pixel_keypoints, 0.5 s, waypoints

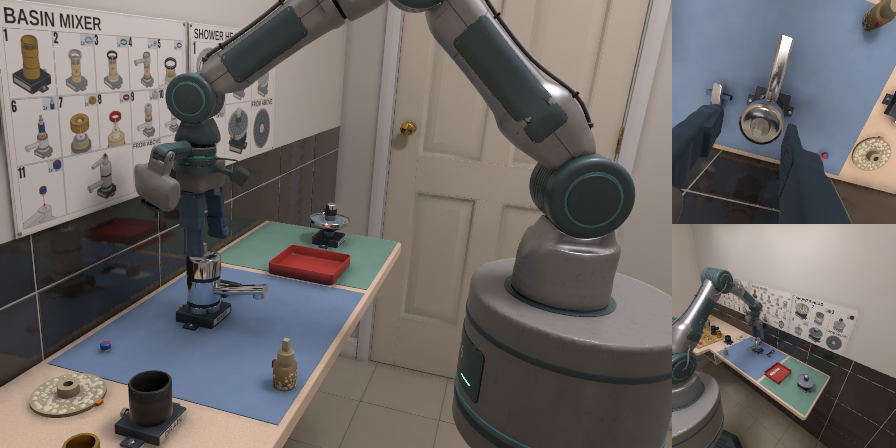R -235 41 924, -8 95 29, -29 26 -92, 68. Base. Camera 472, 7 -95 -30

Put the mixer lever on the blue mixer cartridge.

R361398577369490559351504590 B500500500
